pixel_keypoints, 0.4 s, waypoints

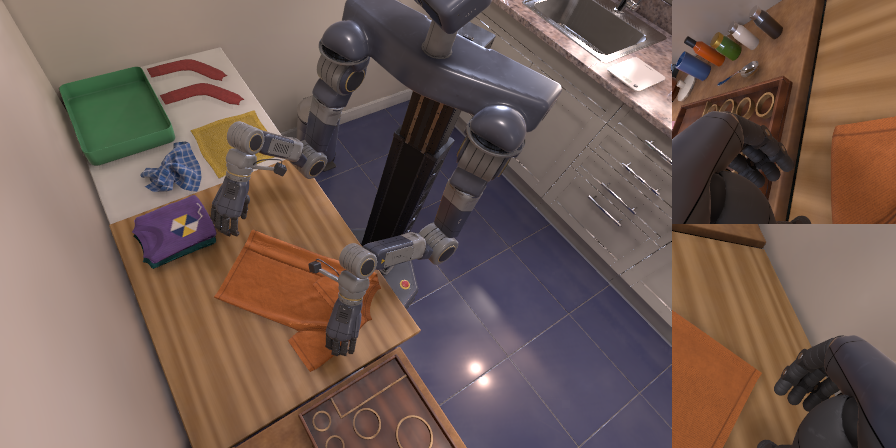R -259 -2 1099, -10 54 84, -31 78 -54, 40, tips 15 19 124, 21 74 125, 4 74 125, -12 75 122, -27 76 109. L 7 290 1062, 4 59 81, 34 -77 54, 40, tips 15 -19 124, 21 -74 125, 4 -74 125, -13 -75 122, -28 -77 109. Base. Camera 1945, 10 -54 -84

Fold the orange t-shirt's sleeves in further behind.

R398458500t500500500i500500500m500500500r500500500l500500500 L483640470484648476476682475t500500500l500500500
